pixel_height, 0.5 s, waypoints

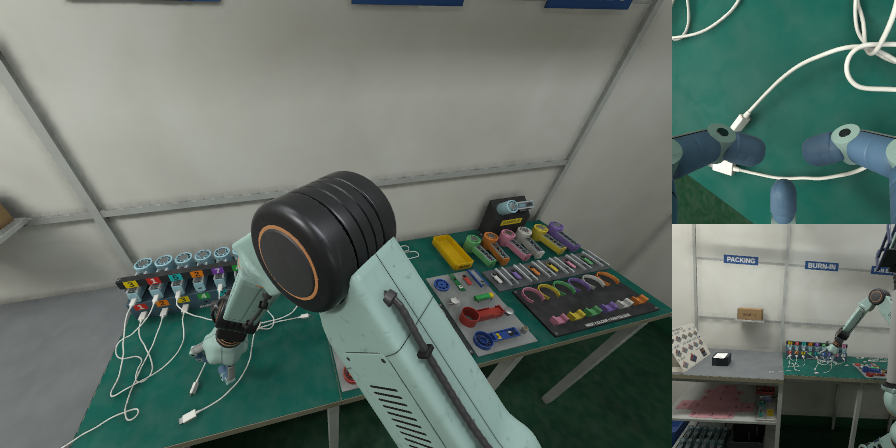R -291 656 320, -43 90 7, 90 42 12, 28, tips 0 -22 133, 19 11 133, -19 11 132. Base. Camera 731, 0 59 81, 100 0 0

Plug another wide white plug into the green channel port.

R199387076485444508500t500500500i500500500m500500500 B500500500
